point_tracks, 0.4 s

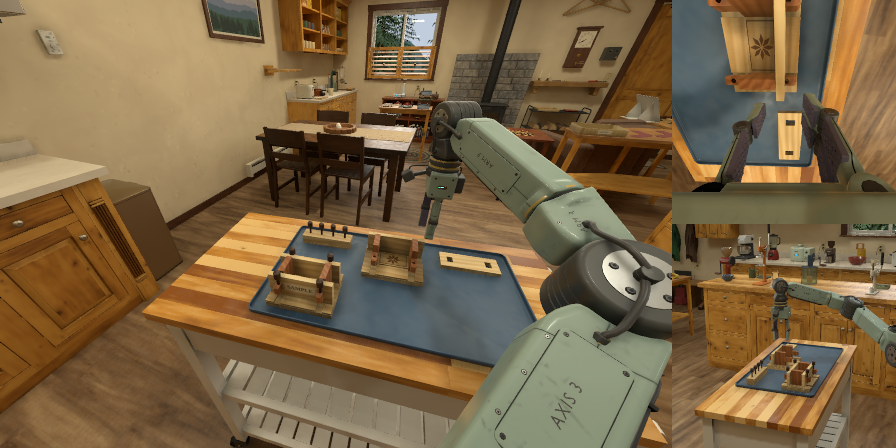R 231 5 611, -1 85 52, 25 -50 83, 47. Base. Camera 1370, 0 -84 -55
0: (439.3, 179.6, 0.548)
1: (429.0, 232.4, 0.583)
2: (427.2, 218.7, 0.639)
base: (0.000, 0.000, 0.000)

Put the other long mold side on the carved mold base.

0: (480.5, 198.2, 0.554)
1: (468.8, 252.1, 0.581)
2: (462.1, 231.2, 0.655)
